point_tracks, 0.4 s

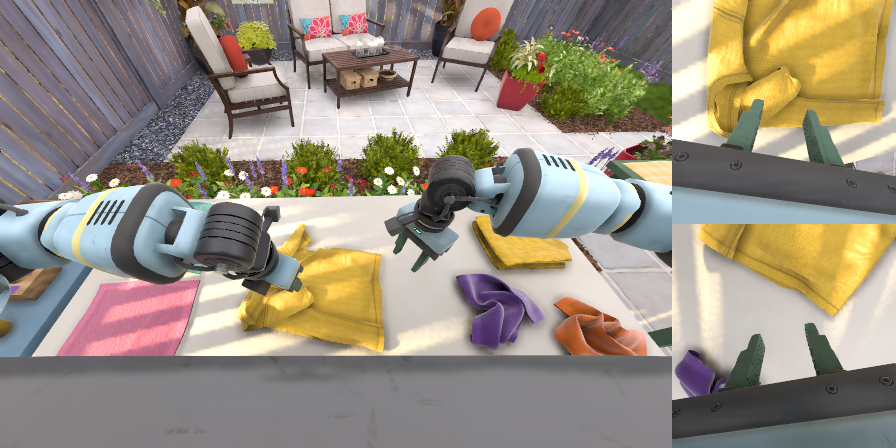R 162 76 520, -11 68 73, -58 -63 51, 46. L -105 118 473, 14 48 86, 92 26 -30, 45. Base. Head 0 52. Camera 1363, 0 -62 -78
0: (427.4, 220.1, 0.433)
1: (417.5, 267.1, 0.503)
2: (395.9, 246.5, 0.536)
10: (259.6, 260.2, 0.370)
11: (298.2, 285.3, 0.464)
12: (271.4, 274.6, 0.483)
base: (0.000, 0.000, 0.000)
head: (-0.001, 0.899)

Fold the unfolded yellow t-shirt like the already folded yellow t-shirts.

0: (414.1, 215.5, 0.466)
1: (409.8, 259.5, 0.537)
2: (385.3, 244.8, 0.562)
10: (302.6, 287.9, 0.360)
11: (331.8, 303.7, 0.459)
12: (301.9, 294.5, 0.474)
head: (0.001, 0.898)
